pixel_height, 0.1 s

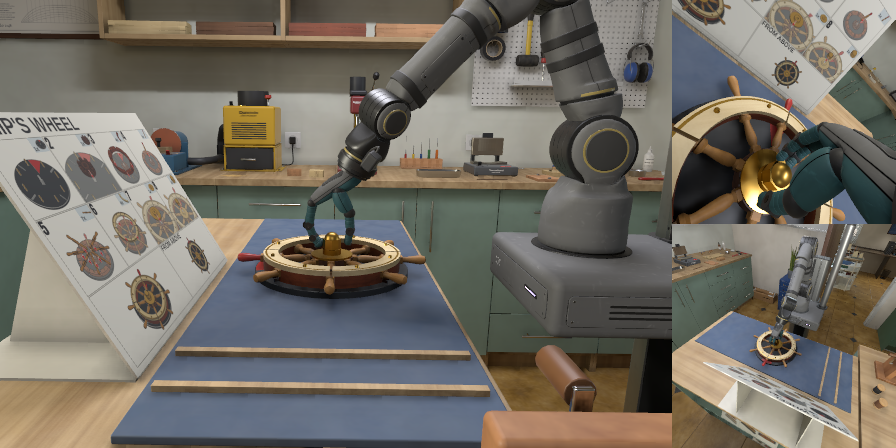R -3 200 802, 14 99 -4, -94 15 30, 38, tips 12 14 105, 17 64 105, 3 64 106. Base. Camera 268, 0 21 98, 100 -1 0

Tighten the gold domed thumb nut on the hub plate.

R331238067499450501501t500500500i500500500m500500500 B500500500
